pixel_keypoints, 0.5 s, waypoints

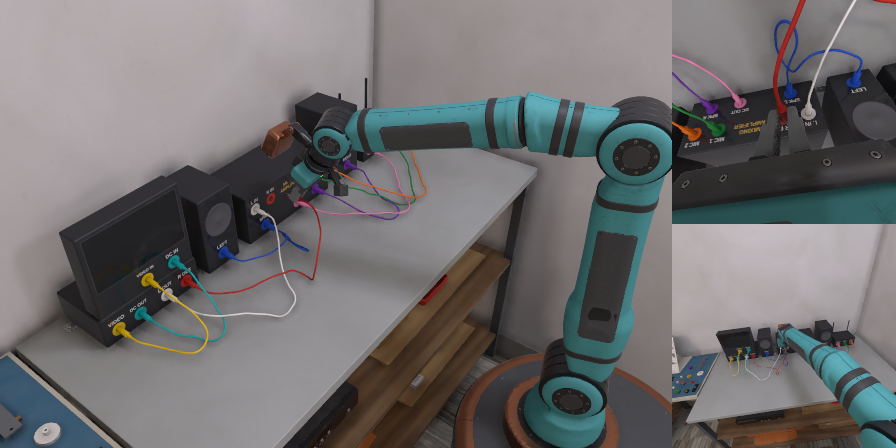R -89 -68 1429, -40 52 75, -58 50 -65, 11. Camera 955, -2 -80 -60

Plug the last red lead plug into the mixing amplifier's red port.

R470407525456449522449454528
